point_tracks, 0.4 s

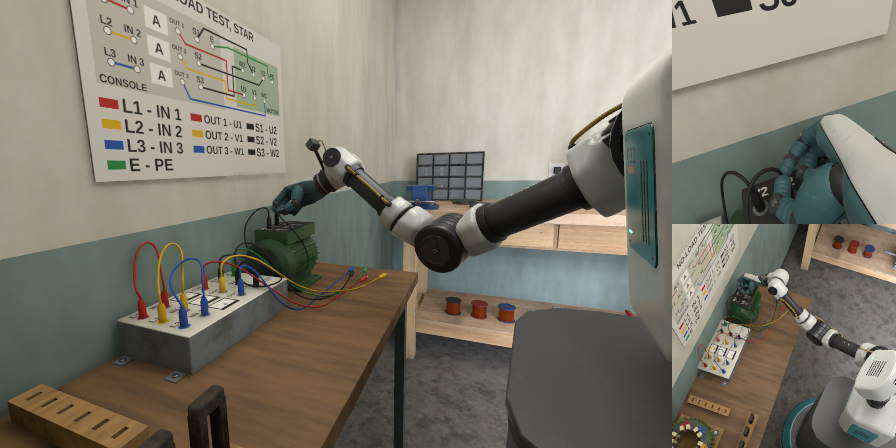R -158 -25 864, -63 74 -23, -53 -21 82, 0, tips 18 39 106, 19 52 108, 6 44 74, -10 41 66, -21 39 59. Base. Camera 306, -2 -99 -17
0: (304.0, 180.3, 0.891)
1: (275.2, 214.1, 0.856)
2: (272.2, 212.6, 0.872)
3: (0.018, 0.039, 0.106)
4: (0.019, 0.052, 0.108)
5: (0.006, 0.044, 0.074)
6: (-0.010, 0.041, 0.066)
7: (-0.021, 0.039, 0.059)
base: (0.000, 0.000, 0.000)

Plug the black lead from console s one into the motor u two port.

0: (304.2, 190.0, 0.895)
1: (275.7, 224.2, 0.860)
2: (272.7, 222.6, 0.876)
3: (0.022, 0.066, 0.086)
4: (0.025, 0.027, 0.086)
5: (0.006, 0.044, 0.069)
6: (-0.010, 0.041, 0.061)
7: (-0.021, 0.039, 0.056)
